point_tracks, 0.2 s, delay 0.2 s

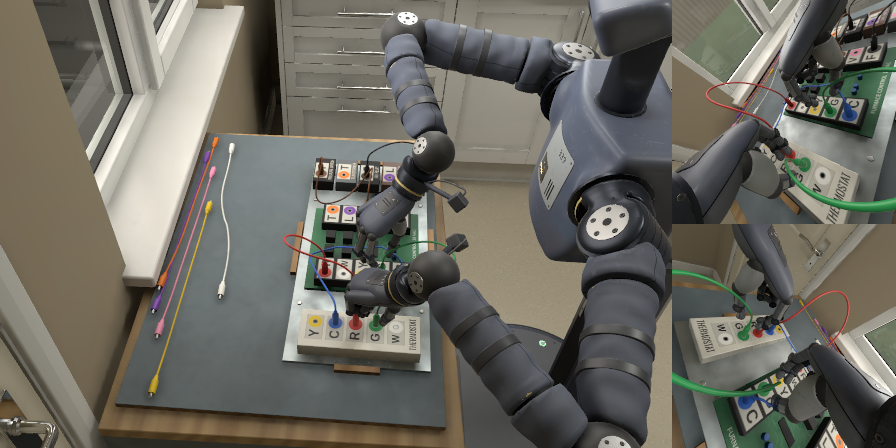R 83 59 1181, -1 70 71, -87 35 -35, 22, tips 15 28 124, 24 65 126, 6 65 125, -10 40 66, -21 39 60. L 65 154 1088, -1 70 71, 77 46 -44, 22, tips 15 -28 124, 23 -65 125, 6 -65 126, -10 -40 66, -22 -39 60. Base. Camera 977, 1 -70 -71
0: (383.4, 208.7, 1.096)
1: (389.0, 250.8, 1.189)
2: (369.9, 259.1, 1.174)
3: (0.015, 0.028, 0.124)
4: (0.024, 0.065, 0.126)
5: (0.006, 0.065, 0.125)
6: (-0.010, 0.040, 0.066)
7: (-0.021, 0.039, 0.060)
10: (377.0, 267.1, 1.002)
11: (382.9, 319.1, 1.078)
12: (363.5, 306.4, 1.097)
13: (0.015, -0.028, 0.124)
14: (0.023, -0.065, 0.125)
15: (0.006, -0.065, 0.126)
16: (-0.010, -0.040, 0.066)
17: (-0.022, -0.039, 0.060)
base: (0.000, 0.000, 0.000)

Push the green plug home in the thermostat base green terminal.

0: (385.2, 216.2, 1.099)
1: (390.5, 257.7, 1.192)
2: (371.7, 266.0, 1.177)
4: (0.024, 0.066, 0.125)
5: (0.007, 0.066, 0.125)
10: (379.1, 268.3, 1.016)
11: (385.0, 319.5, 1.092)
12: (365.6, 306.8, 1.111)
14: (0.023, -0.066, 0.125)
15: (0.006, -0.065, 0.125)
17: (-0.021, -0.039, 0.060)
